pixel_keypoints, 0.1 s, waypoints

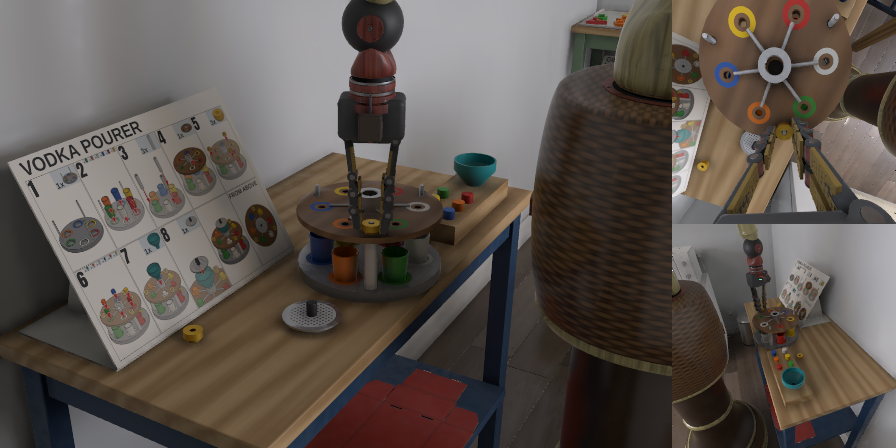R 51 -13 1229, 1 91 41, 99 3 -10, 26. Camera 1448, -1 -91 -41

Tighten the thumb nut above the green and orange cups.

R535369500522480508545491493
